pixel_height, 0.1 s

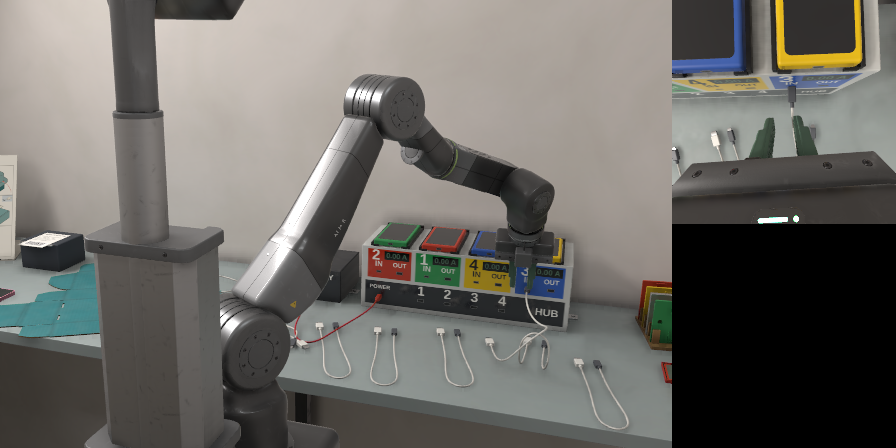R 389 516 1425, 11 91 39, 97 0 -25, 23. Base. Camera 641, 0 27 96, 100 -1 0

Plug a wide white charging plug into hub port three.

R511289119501492501500 B500500500
